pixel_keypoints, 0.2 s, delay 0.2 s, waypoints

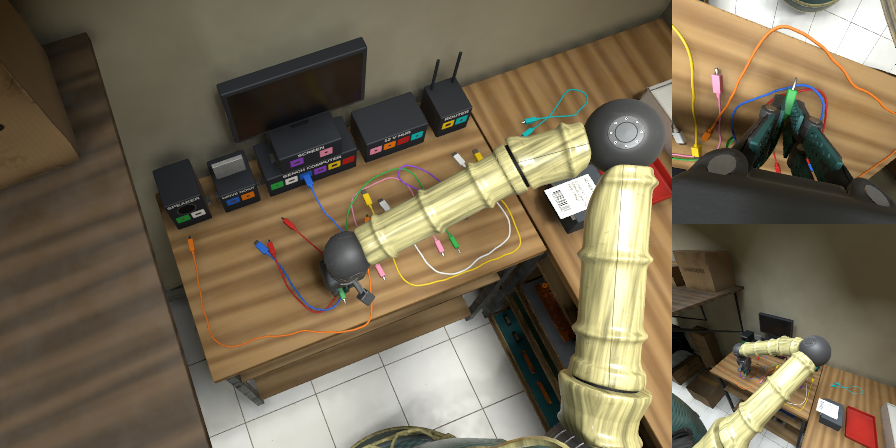R 4 125 1294, -7 30 95, -92 35 -18, 10. Camera 1320, -1 -38 -92

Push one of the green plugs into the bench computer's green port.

R511528483510552482502547487
